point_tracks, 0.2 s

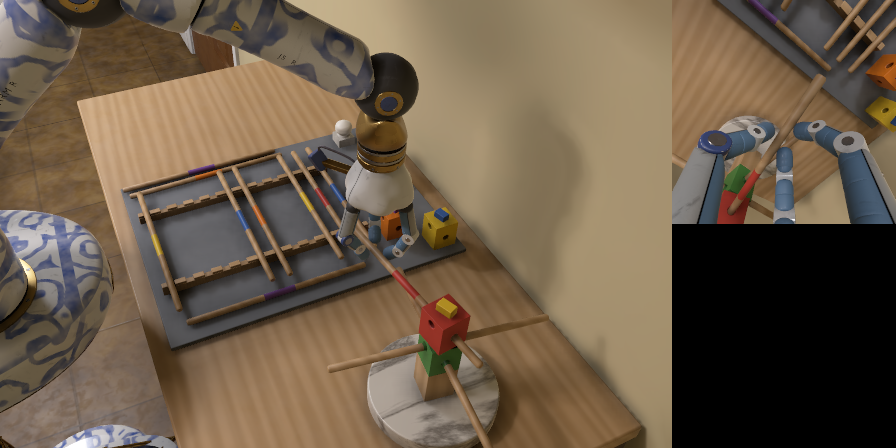R 55 29 912, 0 73 68, 86 -35 38, 23, tips 0 -19 147, 17 10 147, -17 10 147. Base. Camera 807, 0 -73 -68
0: (378.8, 176.5, 0.829)
1: (361.7, 249.7, 0.903)
2: (387.7, 238.3, 0.920)
3: (0.000, -0.019, 0.147)
4: (0.017, 0.010, 0.147)
5: (-0.017, 0.010, 0.147)
base: (0.000, 0.000, 0.000)

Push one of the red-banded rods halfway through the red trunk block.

0: (377.5, 175.3, 0.832)
1: (360.1, 248.2, 0.906)
2: (386.1, 236.9, 0.922)
5: (-0.016, 0.010, 0.147)
